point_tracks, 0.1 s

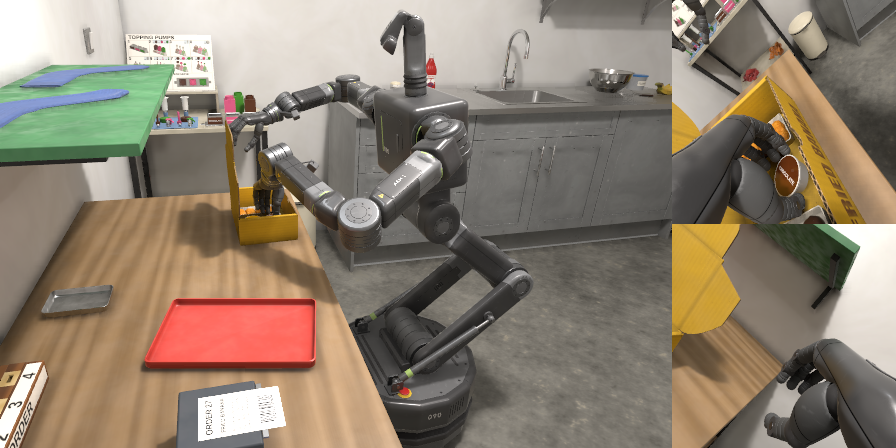R -316 -262 1614, -45 89 6, -67 -28 -69, 36, tips 15 21 124, 21 72 125, 4 73 125, -13 73 121, -28 75 109. L -179 -28 1400, -7 91 40, 28 40 -87, 47, tips 15 -17 124, 21 -78 125, 4 -79 125, -12 -73 122, -28 -75 110. Base. Camera 595, 2 -91 -42
0: (255.5, 111.2, 1.606)
1: (246.5, 147.4, 1.633)
2: (232.9, 140.6, 1.594)
3: (0.015, 0.021, 0.124)
4: (0.021, 0.072, 0.125)
5: (0.004, 0.073, 0.125)
6: (-0.013, 0.073, 0.121)
7: (-0.028, 0.075, 0.109)
10: (273.6, 173.4, 1.352)
11: (274.7, 217.7, 1.371)
12: (270.8, 208.8, 1.429)
13: (0.015, -0.017, 0.124)
14: (0.021, -0.078, 0.125)
15: (0.004, -0.079, 0.125)
16: (-0.012, -0.073, 0.122)
17: (-0.028, -0.075, 0.110)
base: (0.000, 0.000, 0.000)

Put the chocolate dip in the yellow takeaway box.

3: (0.015, 0.020, 0.124)
4: (0.021, 0.073, 0.125)
6: (-0.013, 0.074, 0.121)
7: (-0.027, 0.075, 0.109)
10: (273.4, 166.8, 1.344)
11: (274.6, 211.8, 1.361)
12: (270.4, 202.5, 1.423)
13: (0.015, -0.014, 0.124)
14: (0.021, -0.079, 0.125)
15: (0.004, -0.080, 0.125)
16: (-0.012, -0.076, 0.122)
17: (-0.028, -0.078, 0.109)
